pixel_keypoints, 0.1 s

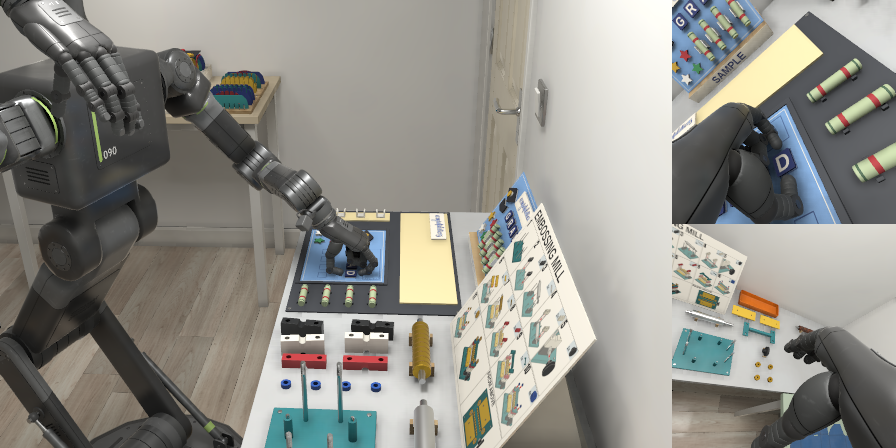R -288 -131 900, 2 90 44, 89 18 -41, 96, tips 15 -12 123, 21 106 124, 4 106 125, -13 107 122, -28 104 102. L 33 115 1642, 3 90 43, -100 -1 9, 19, tips 16 -23 107, 17 -70 108, 6 -44 65, -10 -42 57, -22 -41 52. Base. Camera 818, -2 -90 -44

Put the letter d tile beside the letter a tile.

R243182500224326500297344500 L513503500504576500525577500t501499499i500498500m500500506r500501507l501501504
